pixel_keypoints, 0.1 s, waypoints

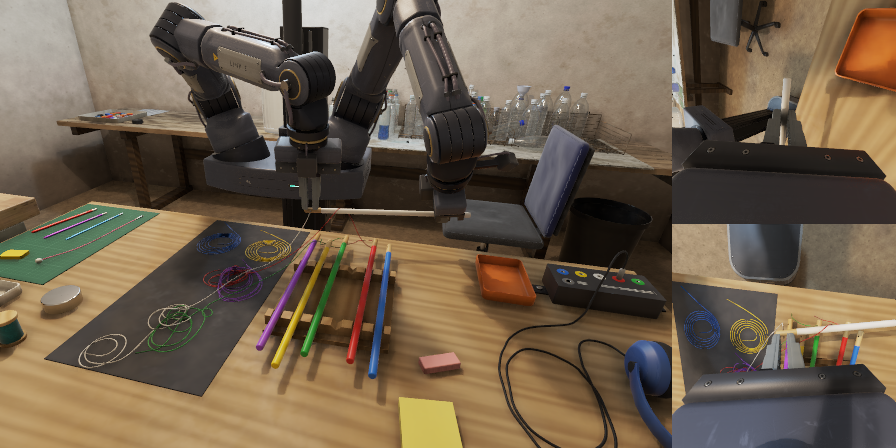R -48 -42 688, -2 80 60, 100 4 -2, 8. L 204 -20 700, 18 46 87, -4 89 -46, 9. Camera 368, 2 -90 -44

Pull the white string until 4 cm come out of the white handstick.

R473386518464477503482478503 L610429501605491502604475498
